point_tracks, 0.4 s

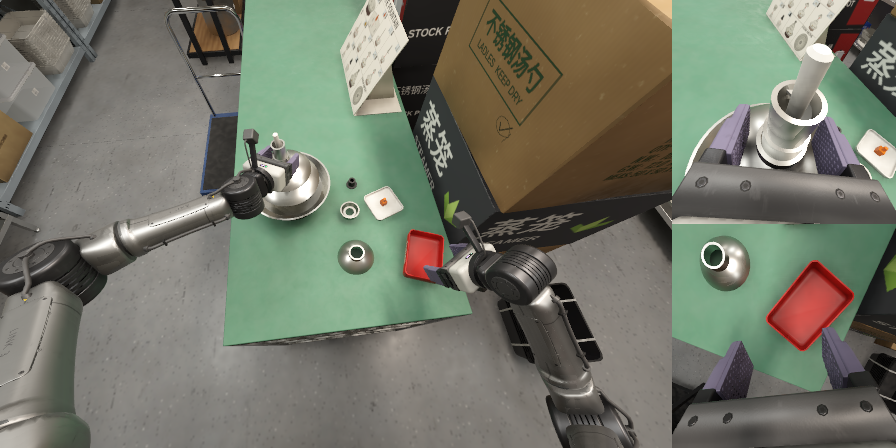R 246 87 573, -28 4 96, 80 -54 26, 74. L -141 -172 660, 32 -66 68, 94 31 -15, 67. Base. Camera 715, 0 -43 -90
0: (489.8, 268.9, 0.458)
1: (429.1, 273.9, 0.561)
2: (457.9, 249.9, 0.585)
10: (256.2, 182.4, 0.578)
11: (296.0, 161.5, 0.653)
12: (265.7, 152.5, 0.666)
base: (0.000, 0.000, 0.000)

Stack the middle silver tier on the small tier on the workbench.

10: (256.6, 182.5, 0.578)
11: (289.2, 159.3, 0.656)
12: (272.7, 154.6, 0.663)
